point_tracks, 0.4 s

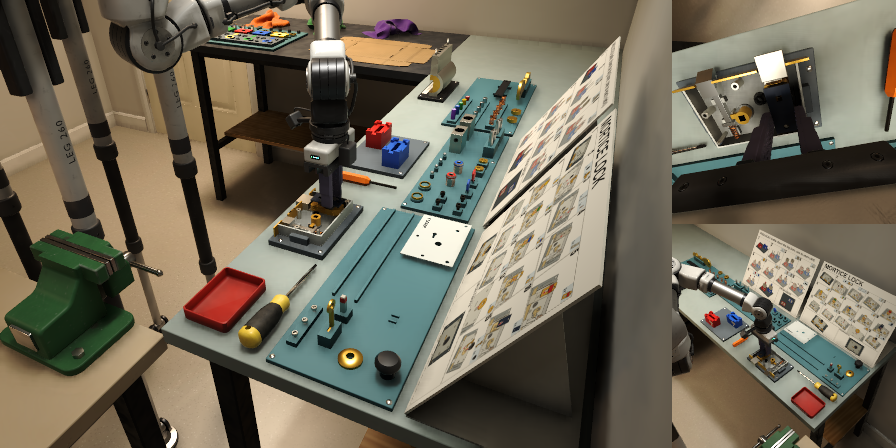R -8 -52 948, 2 83 56, 44 -51 74, 27. Camera 529, -2 -83 -56
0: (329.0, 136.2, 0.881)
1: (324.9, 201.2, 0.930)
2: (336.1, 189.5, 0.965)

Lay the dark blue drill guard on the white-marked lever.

0: (328.8, 140.7, 0.885)
1: (328.1, 201.6, 0.944)
2: (332.9, 196.6, 0.959)
